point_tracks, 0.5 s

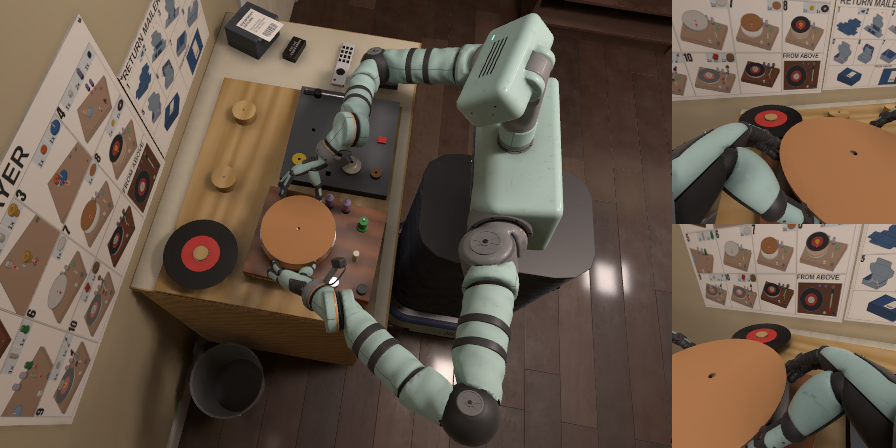R -82 -56 1096, -10 92 38, -99 -13 6, 71, tips 13 -3 105, 20 81 106, 5 81 105. L -92 86 1033, -1 -37 93, 100 1 1, 70, tips 13 2 104, 18 -81 105, 3 -81 105. Base. Camera 1095, 4 -39 -92
0: (304.0, 149.3, 1.051)
1: (319.4, 201.6, 1.093)
2: (281.4, 196.7, 1.099)
3: (0.013, -0.003, 0.105)
4: (0.020, 0.081, 0.106)
5: (0.005, 0.081, 0.105)
10: (289.1, 288.8, 0.922)
11: (313.8, 261.7, 1.034)
12: (273.2, 261.4, 1.033)
13: (0.013, 0.002, 0.104)
14: (0.018, -0.081, 0.105)
15: (0.003, -0.081, 0.105)
base: (0.000, 0.000, 0.000)

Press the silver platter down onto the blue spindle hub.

0: (303.8, 148.0, 1.044)
1: (319.4, 200.5, 1.087)
2: (281.5, 195.9, 1.092)
5: (0.005, 0.079, 0.105)
10: (288.6, 287.7, 0.917)
11: (313.6, 260.6, 1.028)
12: (272.9, 260.3, 1.028)
13: (0.013, 0.002, 0.105)
15: (0.004, -0.080, 0.105)
